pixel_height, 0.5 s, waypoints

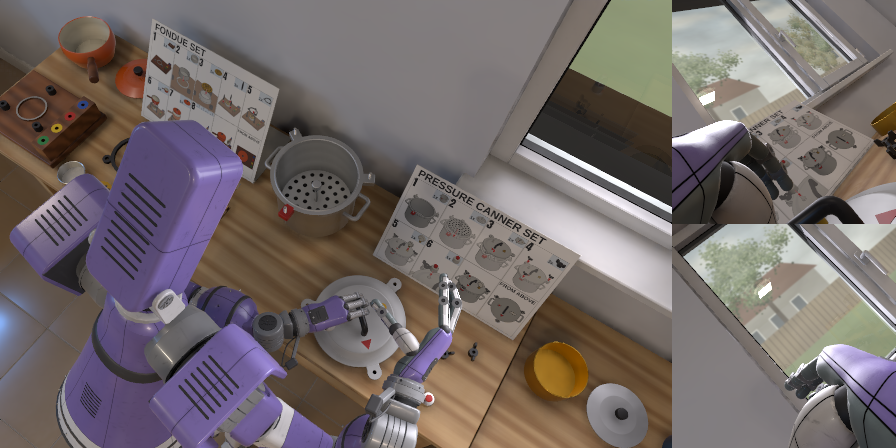R 161 823 283, -26 7 96, 92 -27 27, 96, tips 15 -12 123, 21 106 124, 4 106 125, -13 107 122. L 107 1248 376, 65 70 30, -68 71 -18, 37, tips 15 -21 124, 21 -73 125, 4 -73 125, -12 -72 122. Base. Camera 1335, 4 90 44, 100 -5 0

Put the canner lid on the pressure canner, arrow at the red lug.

R410293512 L361313064500500500492t500493500i499504500m500502500r500501500 B500500500
